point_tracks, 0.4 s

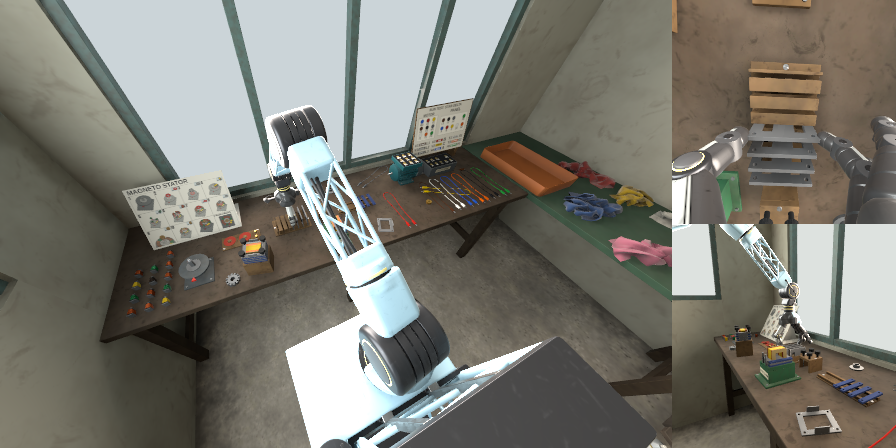R -240 -49 1166, 0 65 76, -37 -71 61, 90, tips 0 -59 176, 30 114 165, 0 55 178, -30 114 165. Camera 925, 0 -65 -76
0: (285.1, 196.6, 1.075)
1: (291.6, 221.1, 1.133)
2: (286.5, 206.6, 1.199)
3: (0.000, -0.059, 0.176)
4: (0.030, 0.114, 0.165)
5: (0.000, 0.055, 0.178)
6: (-0.030, 0.114, 0.165)

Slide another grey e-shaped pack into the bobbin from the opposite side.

0: (284.4, 193.2, 1.059)
1: (290.6, 217.2, 1.121)
2: (286.2, 204.7, 1.179)
3: (0.000, -0.043, 0.175)
4: (0.030, 0.101, 0.173)
5: (0.000, 0.033, 0.175)
6: (-0.030, 0.101, 0.174)
